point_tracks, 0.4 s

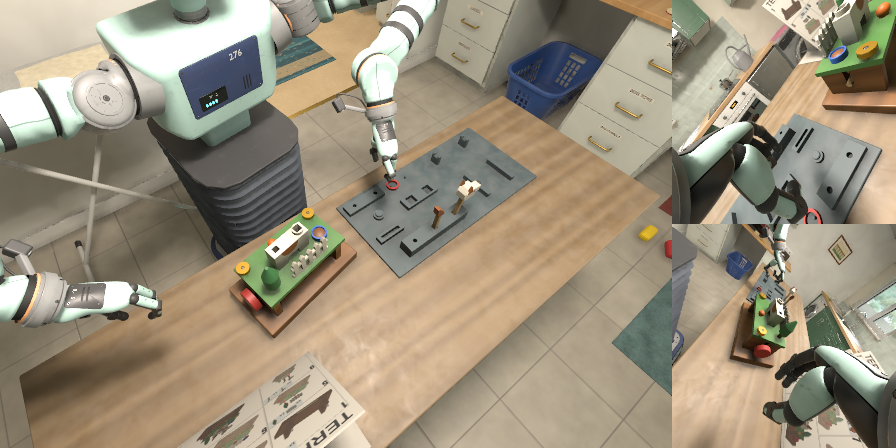R -304 135 525, 2 54 84, 98 -18 9, 29, tips 12 18 104, 20 60 105, 5 60 105. L 100 -120 769, 1 54 84, -37 -78 50, 27, tips 13 -12 90, 13 -67 91, 5 -37 63. Base. Camera 699, -1 -54 -84
0: (87.1, 279.8, 0.424)
1: (119.3, 314.6, 0.523)
2: (152.7, 308.1, 0.527)
3: (0.012, 0.018, 0.104)
4: (0.020, 0.060, 0.105)
5: (0.005, 0.060, 0.105)
10: (386.3, 127.6, 0.667)
11: (375.3, 161.8, 0.780)
12: (384.6, 176.6, 0.757)
13: (0.013, -0.012, 0.090)
14: (0.013, -0.067, 0.091)
15: (0.005, -0.037, 0.063)
base: (0.000, 0.000, 0.000)

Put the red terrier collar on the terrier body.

0: (87.3, 279.5, 0.424)
1: (119.3, 314.3, 0.523)
2: (152.7, 307.8, 0.527)
10: (400.6, 134.8, 0.740)
11: (389.8, 164.8, 0.853)
12: (396.4, 179.0, 0.829)
13: (0.013, -0.013, 0.091)
14: (0.013, -0.066, 0.092)
